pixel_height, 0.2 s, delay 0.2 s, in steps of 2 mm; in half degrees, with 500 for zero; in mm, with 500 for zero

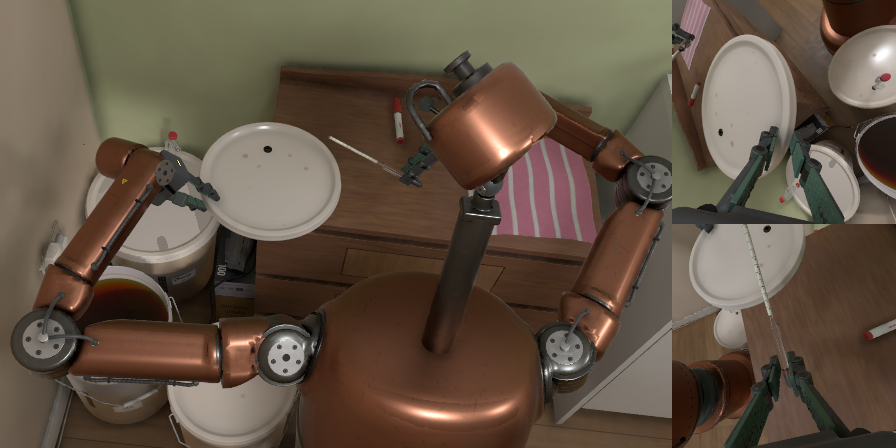R 308 1330 999, -43 90 -7, 12 13 98, 14. L -134 1355 914, 50 82 28, -71 57 -41, 24. Camera 2173, 9 84 54, 99 -11 0

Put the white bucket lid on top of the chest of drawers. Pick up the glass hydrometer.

R408172422500500500496 L242167407501529499476
